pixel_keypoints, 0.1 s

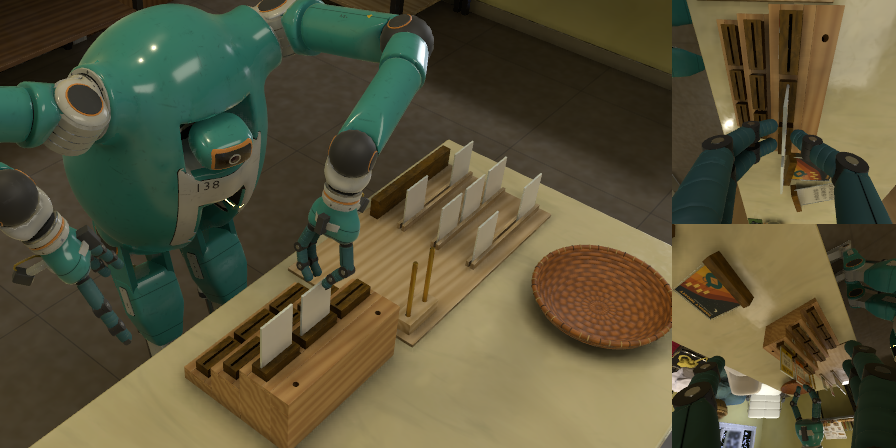R -318 107 1301, 41 60 68, -31 -61 73, 126, tips 0 -75 146, 12 74 147, -12 74 147. L -25 85 1484, -22 82 53, 75 49 -44, 14, tips 0 16 146, 12 -15 146, -12 -15 146. Base. Camera 2025, 5 -77 -64

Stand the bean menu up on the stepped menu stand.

R230537500t500500500i500500500m500500500 L515462512508561510491543512t500501499i500501500m500500500 B500500500
